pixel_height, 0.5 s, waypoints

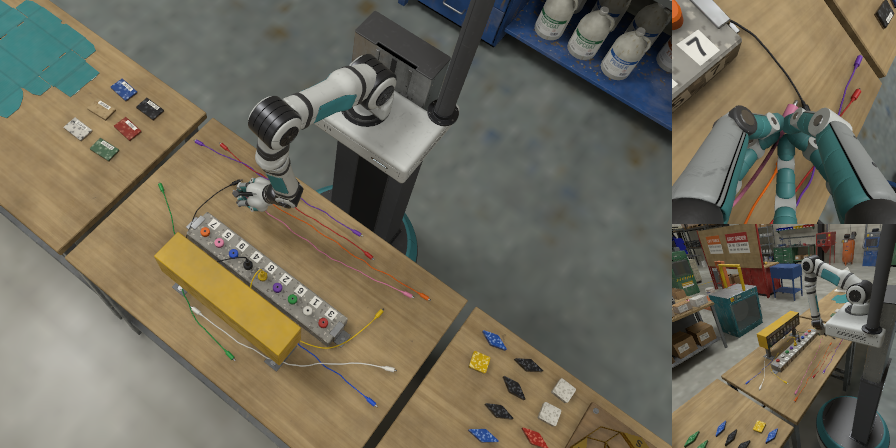R -192 1858 967, -60 72 35, 64 16 75, 7, tips 0 -12 145, 9 -3 144, 6 9 144, -5 11 145, -10 -5 145. Base. Camera 1965, 5 90 42, 100 -6 0

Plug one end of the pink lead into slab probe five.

R239194137531437481493t500504497i495502497m496494496r504492495l507504495 B500500500
